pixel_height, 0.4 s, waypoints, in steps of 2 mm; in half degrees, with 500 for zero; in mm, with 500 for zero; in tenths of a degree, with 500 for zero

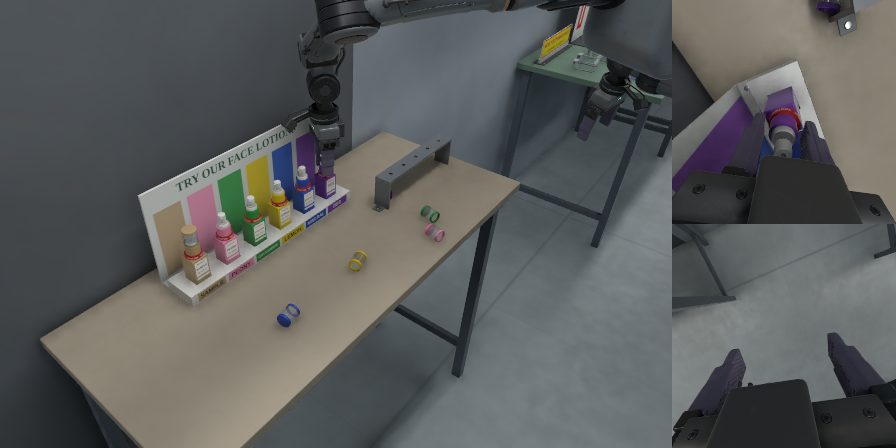R 696 678 1322, -2 98 20, 79 -11 61, 94. L -30 682 1133, 0 100 0, 28 0 -96, 42. Base. Camera 1611, 0 60 80, 100 0 0

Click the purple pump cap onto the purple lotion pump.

L328153479494500499507 B500500500
